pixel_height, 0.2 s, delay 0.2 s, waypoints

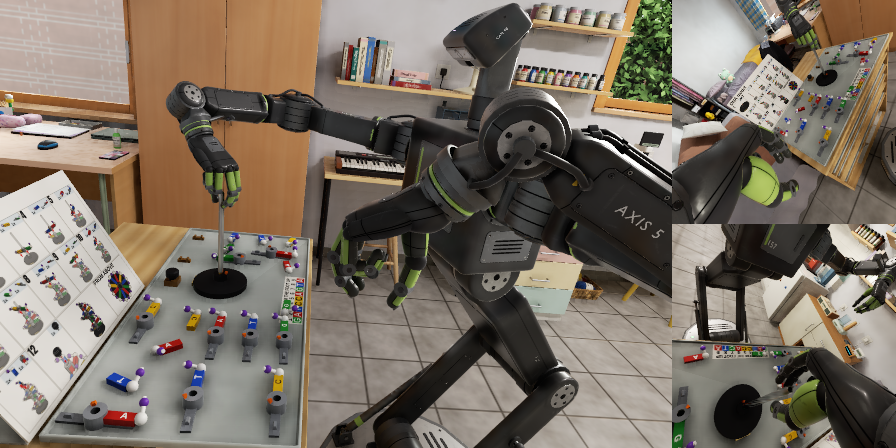R -217 324 883, 0 100 -1, 79 0 -61, 23, tips 15 27 124, 24 65 125, 6 65 125, -10 40 66, -21 39 59. L 71 237 410, 0 100 0, 89 0 -46, 31, tips 15 -24 125, 24 -70 126, 6 -70 125, -10 -40 66, -21 -39 59. Base. Camera 547, 4 37 93, 99 -11 0

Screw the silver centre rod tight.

R221198223501500500498t500503500i500498500m500498500r500500499l500500500 L374287310500499500501t500500500i501500500m500499500r500500500l499500499 B500500500
